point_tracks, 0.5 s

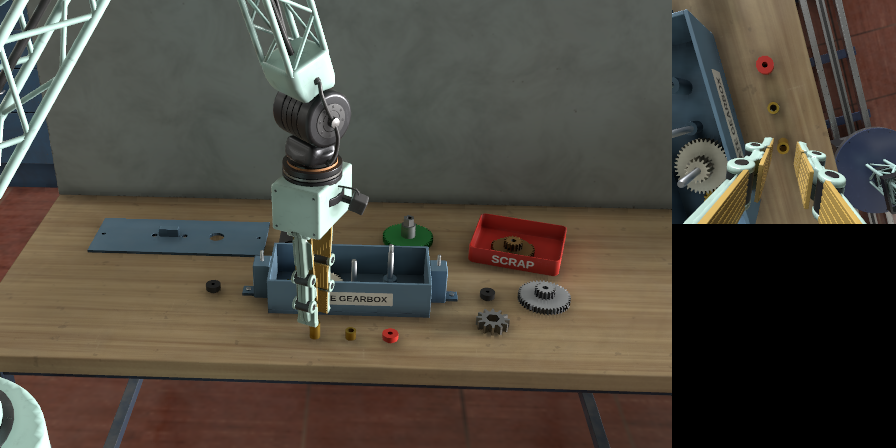R -36 132 1413, 0 87 50, -43 45 -79, 31. Base. Camera 884, 1 -87 -50
0: (312.2, 240.9, 1.353)
1: (319.7, 295.8, 1.433)
2: (305.8, 312.2, 1.393)
base: (0.000, 0.000, 0.000)

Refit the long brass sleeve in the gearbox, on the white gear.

0: (313.2, 250.1, 1.362)
1: (320.5, 304.1, 1.442)
2: (306.7, 320.6, 1.402)
